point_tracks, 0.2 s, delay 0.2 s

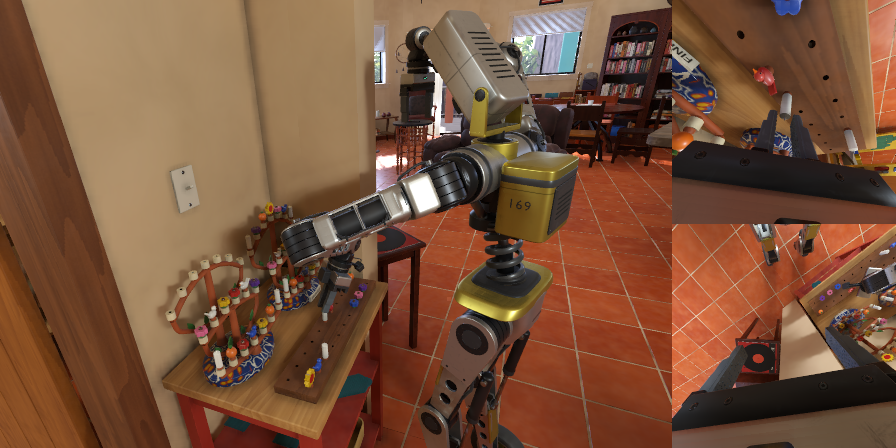R 247 -329 1099, 6 92 38, -72 30 -62, 110. L -36 239 1055, -33 92 19, 41 32 -86, 20. Base. Camera 1456, -6 -92 -38
0: (417.2, 72.3, 1.054)
1: (428.0, 112.6, 1.140)
2: (403.1, 117.4, 1.059)
10: (336.4, 267.9, 1.033)
11: (325.4, 308.5, 1.038)
12: (320.2, 301.4, 1.073)
base: (0.000, 0.000, 0.000)

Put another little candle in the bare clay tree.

10: (336.9, 274.7, 1.041)
11: (326.0, 314.9, 1.047)
12: (320.9, 307.7, 1.081)
